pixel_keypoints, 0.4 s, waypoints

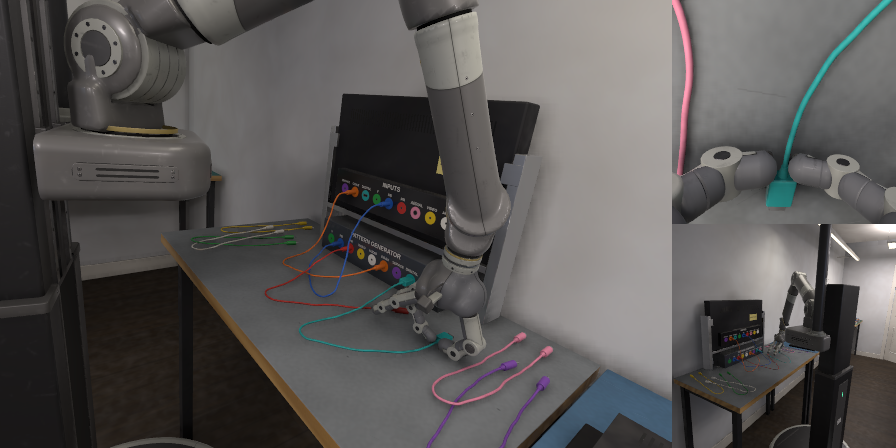R 187 224 683, -10 89 44, -67 -39 64, 8, tips 0 -17 157, 30 124 157, 0 14 160, -30 124 156. Base. Camera 391, 11 -95 -28

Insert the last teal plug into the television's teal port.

R611601504601682508592673501t500505501i500500500m500492500r500500500 B500500500
